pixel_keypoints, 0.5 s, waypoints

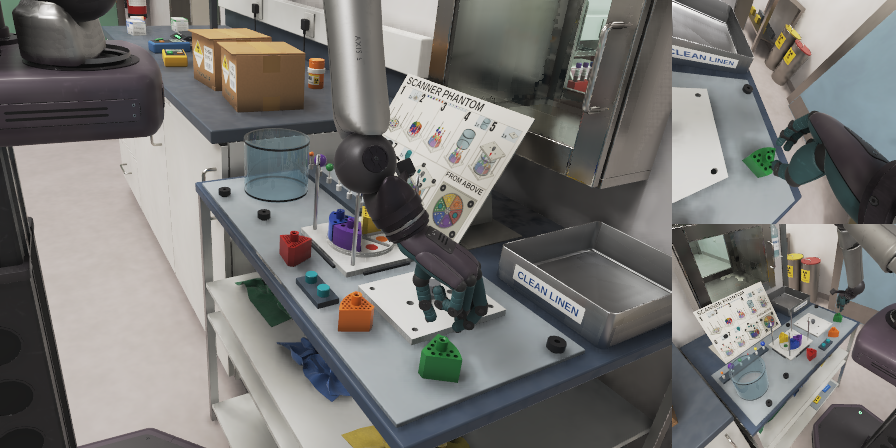R 146 123 747, -1 90 43, 94 15 -31, 22, tips 15 29 124, 23 66 125, 6 66 125, -10 40 66, -22 39 60. Base. Camera 1317, 6 -89 -44

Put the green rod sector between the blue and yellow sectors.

R612557529591667525618675528t500500501i500500500m500499500r500500500l500500500 B500500500
